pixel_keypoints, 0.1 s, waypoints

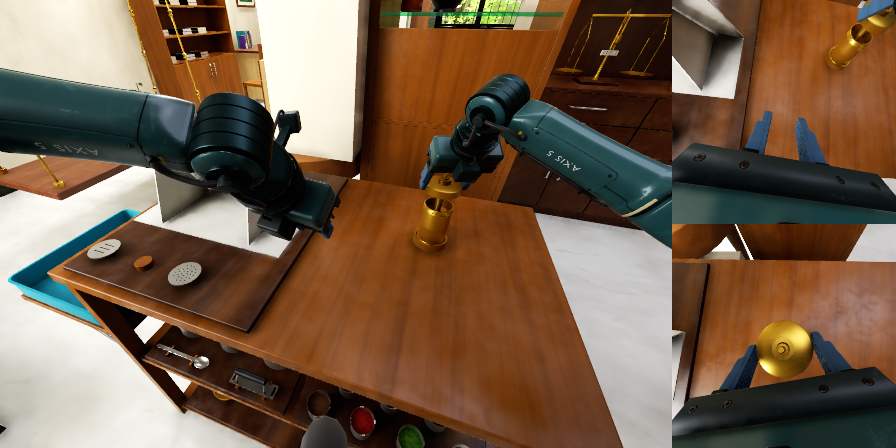R 224 -84 573, 2 38 92, 100 2 -3, 73. L -34 3 421, 25 34 91, 90 26 -34, 34. Base. Camera 441, 0 -79 -61

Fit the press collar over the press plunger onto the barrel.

R629394516585445512625446514 L442450501
